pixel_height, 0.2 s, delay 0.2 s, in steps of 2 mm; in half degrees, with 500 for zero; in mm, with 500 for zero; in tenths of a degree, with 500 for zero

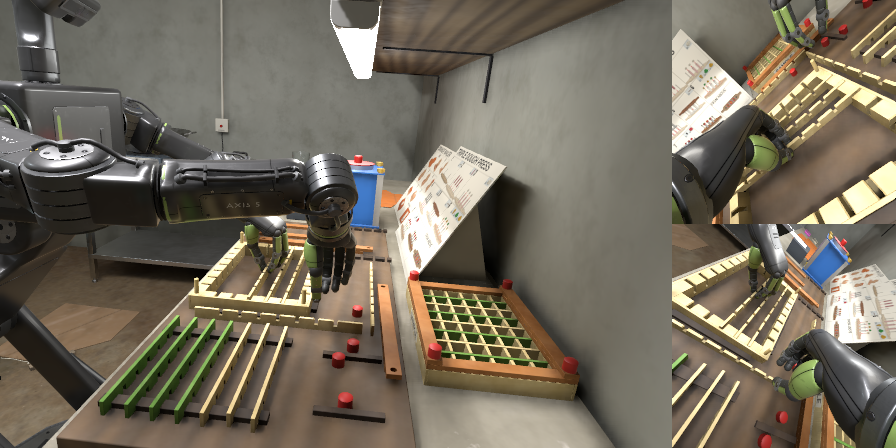R -9 297 620, 0 100 0, 7 0 100, 18, tips 15 30 124, 21 63 125, 4 63 125, -13 63 122, -28 65 109. L -121 340 804, 8 100 0, -97 8 22, 0, tips 15 -39 124, 21 -55 125, 4 -54 125, -12 -51 122, -28 -51 109. Base. Camera 1232, 2 28 96, 100 -7 0

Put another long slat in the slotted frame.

R317288467500500500501t500500500i500500501m500501500r500501501l500500500 L266266444500500500499t499500500i500501500m500501500r500501500l500500500
